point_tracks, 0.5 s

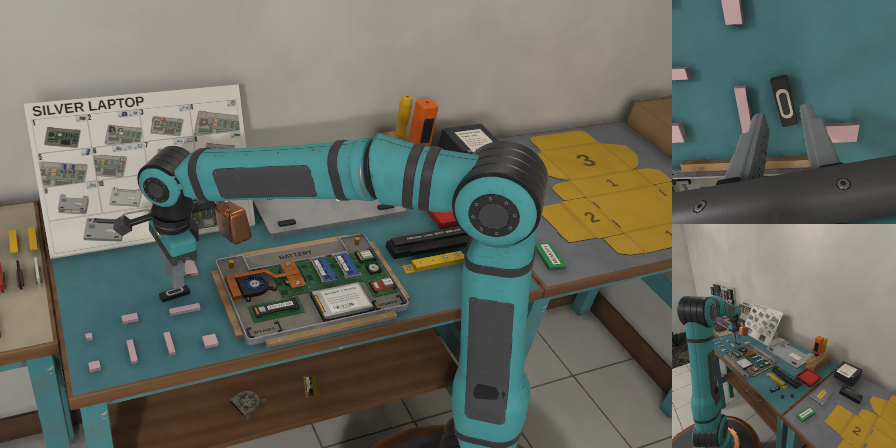R -303 95 1354, -11 78 61, -53 -57 63, 30. Camera 994, 11 -78 -62
0: (170.8, 223.8, 1.280)
1: (178.1, 282.2, 1.338)
2: (167.6, 265.9, 1.370)

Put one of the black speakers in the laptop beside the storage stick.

0: (171.6, 236.8, 1.300)
1: (178.8, 293.9, 1.358)
2: (168.4, 277.5, 1.389)
